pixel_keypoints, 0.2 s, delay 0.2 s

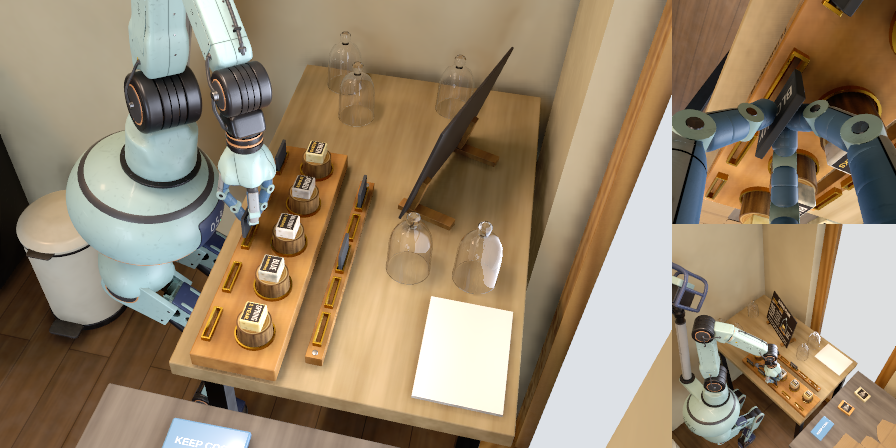R -149 -15 1292, -2 76 65, 97 17 -16, 3, tips 0 -14 146, 6 4 144, -6 4 145. Base. Camera 1013, 0 -69 -72

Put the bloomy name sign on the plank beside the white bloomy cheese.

R410405503409488503419490503t500508496i493495495m507495495 B500500500
